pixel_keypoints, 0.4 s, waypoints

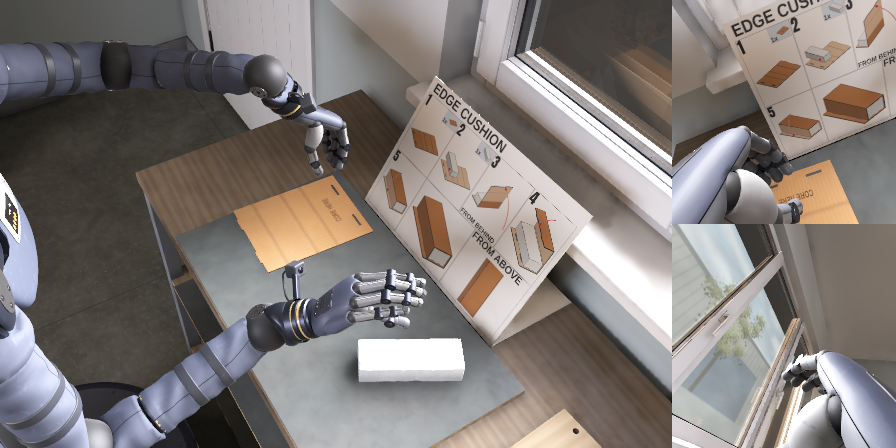R 103 115 1021, 98 17 4, 14 -61 -78, 84, tips 15 -3 124, 21 96 125, 4 96 125, -12 97 122, -28 98 106. L -15 -111 1351, 6 87 50, -82 32 -47, 27, tips 15 -26 124, 21 -68 125, 4 -68 125, -12 -69 122, -28 -71 109. Camera 1091, 0 -67 -74

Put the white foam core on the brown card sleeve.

R500611543559638573584652561t500500500m500499500r500500500l500500500 L504364529487447538510437538t500500500i500500500m500500500r500499500l500500500
